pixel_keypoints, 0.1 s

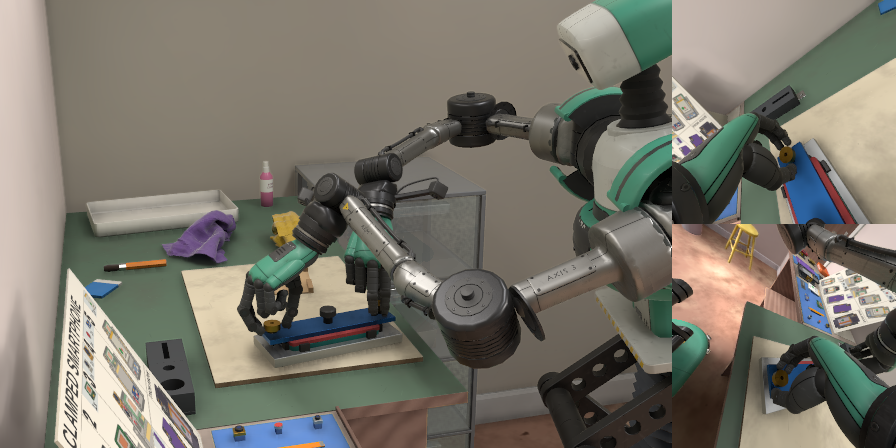R 72 128 1407, 1 95 30, -14 30 -94, 29, tips 14 25 124, 24 69 125, 6 69 126, -10 40 64, -22 39 59. L -98 151 1331, 0 95 30, 93 -11 34, 28, tips 15 -25 124, 24 -68 125, 6 -69 125, -10 -40 64, -22 -40 58. Base. Camera 599, 0 -96 -29

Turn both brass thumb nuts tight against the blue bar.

R544511500541609496546623503t501504500i500496500m500496500r500500501l500500500 L435535501447640503425650497t500497500i500503500m500505500r500500501l500500501 B500500500
